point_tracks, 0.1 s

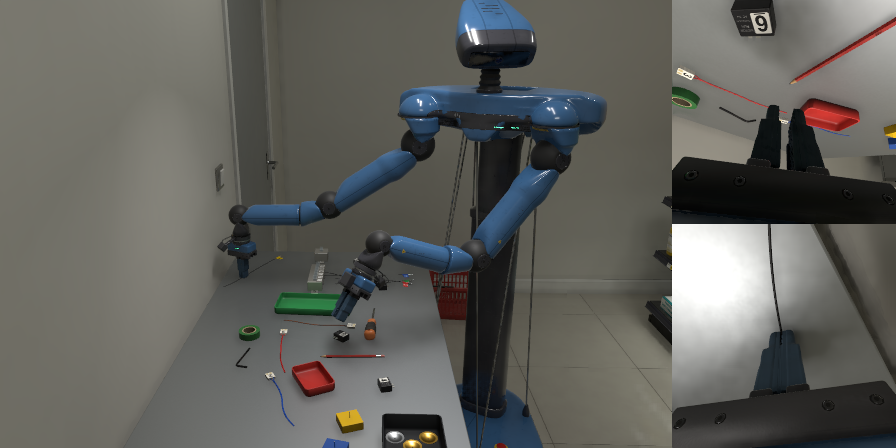R -335 181 2139, 2 95 32, -88 -14 46, 1. L 10 249 1616, -49 87 -3, 52 26 -81, 13. Base. Camera 853, -2 -95 -32
0: (240.5, 241.8, 2.101)
1: (245.1, 273.3, 2.135)
2: (240.5, 272.3, 2.144)
10: (359.8, 275.7, 1.619)
11: (341.7, 316.4, 1.602)
12: (335.4, 311.7, 1.629)
base: (0.000, 0.000, 0.000)

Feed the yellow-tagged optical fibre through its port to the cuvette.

0: (242.1, 241.9, 2.098)
1: (246.7, 273.5, 2.132)
2: (242.0, 272.6, 2.141)
10: (359.7, 275.7, 1.619)
11: (341.6, 316.4, 1.602)
12: (335.2, 311.7, 1.629)
